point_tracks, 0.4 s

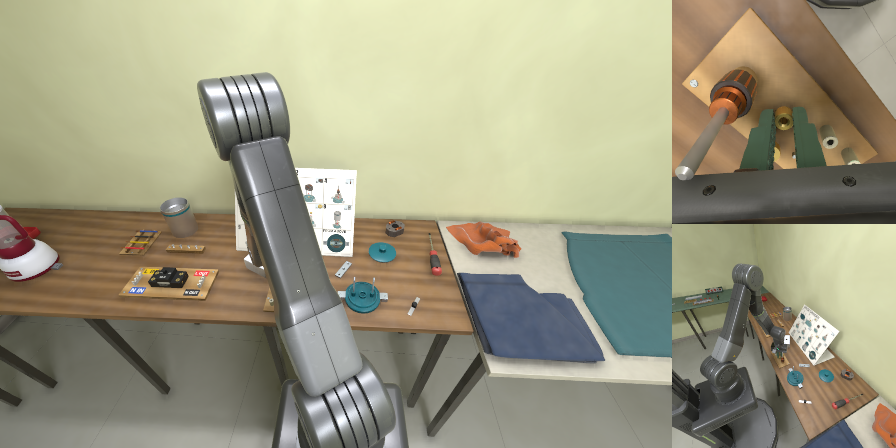R -115 215 844, 0 76 64, -65 49 -58, 15. Base. Camera 738, 0 -76 -64
0: (292.6, 268.6, 0.766)
1: (300.6, 291.5, 0.854)
2: (292.2, 298.9, 0.834)
base: (0.000, 0.000, 0.000)

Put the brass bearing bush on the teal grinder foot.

0: (291.5, 261.7, 0.748)
1: (299.1, 286.4, 0.834)
2: (291.9, 292.6, 0.818)
